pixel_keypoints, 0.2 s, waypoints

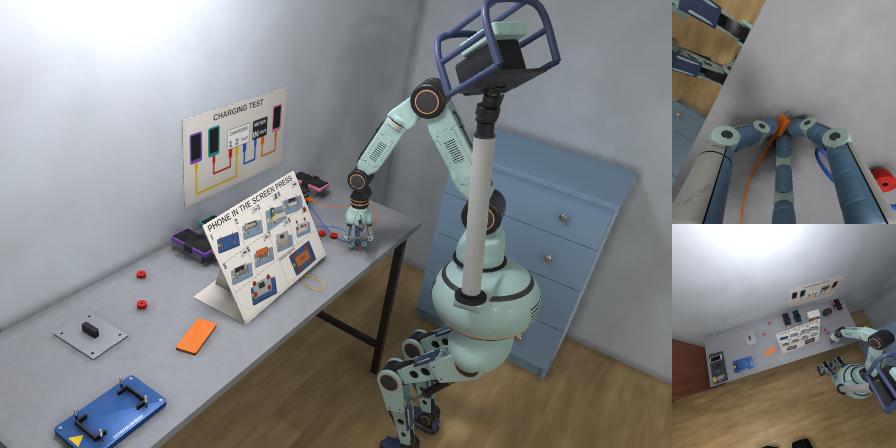R 75 70 1958, -2 88 47, -89 -24 40, 12, tips 0 -17 147, 11 7 147, -11 6 147. Base. Camera 1072, 11 -85 -51

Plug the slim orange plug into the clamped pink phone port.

R522485501524532502518529500t500501500i499499500m503499500 B500500500
